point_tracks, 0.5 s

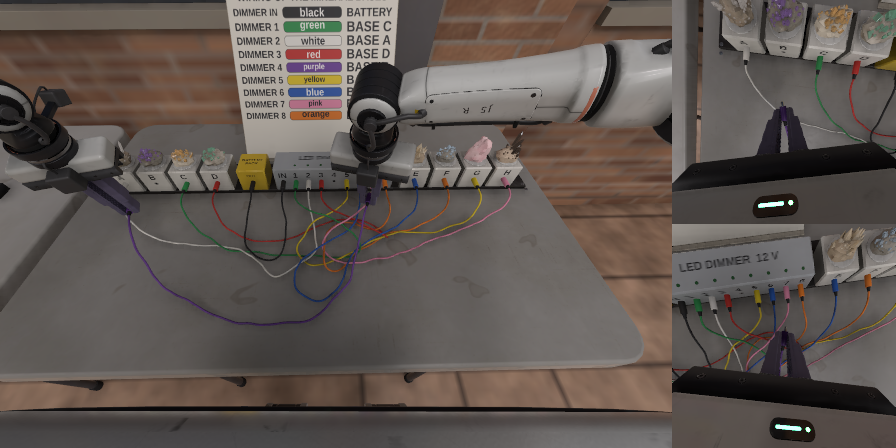R 70 -57 557, 8 36 93, 96 21 -17, 11. L -432 -36 543, -6 43 90, 96 -23 17, 11. Base. Head 0 53. Camera 506, 0 -61 -79
0: (370.4, 164.0, 0.446)
1: (360.8, 194.7, 0.560)
2: (374.9, 197.5, 0.554)
10: (79.4, 170.3, 0.435)
11: (135.0, 204.0, 0.545)
12: (118.7, 207.3, 0.540)
base: (0.000, 0.000, 0.000)
head: (0.001, 0.919)

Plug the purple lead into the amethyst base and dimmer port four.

0: (333.9, 162.6, 0.490)
1: (329.7, 191.9, 0.602)
2: (338.3, 191.9, 0.602)
10: (89.9, 169.2, 0.480)
11: (139.6, 201.2, 0.589)
12: (130.5, 201.5, 0.589)
head: (0.004, 0.919)
